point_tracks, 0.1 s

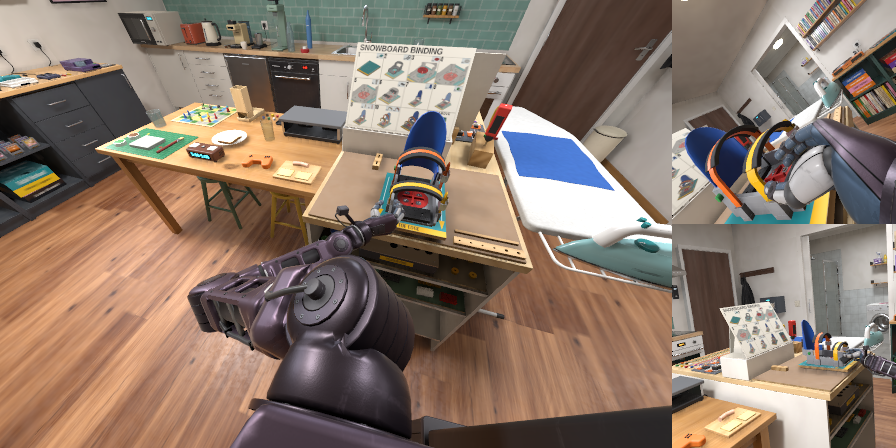R 146 -55 624, 30 -64 71, 95 12 -30, 26, tips 13 20 104, 20 59 106, 5 59 105, -8 34 56, -18 33 50. Base. Head -78 46. Camera 512, 0 -69 -72
0: (380.5, 231.9, 0.540)
1: (379.1, 202.4, 0.631)
2: (395.9, 203.9, 0.618)
3: (0.013, 0.020, 0.104)
4: (0.020, 0.059, 0.106)
5: (0.005, 0.059, 0.105)
6: (-0.008, 0.034, 0.056)
7: (-0.018, 0.033, 0.050)
base: (0.000, 0.000, 0.000)
head: (-1.365, 0.804)

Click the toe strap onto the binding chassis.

0: (377.5, 235.1, 0.521)
1: (378.5, 203.7, 0.609)
2: (392.5, 205.5, 0.599)
3: (0.013, 0.024, 0.104)
4: (0.020, 0.053, 0.106)
5: (0.005, 0.055, 0.105)
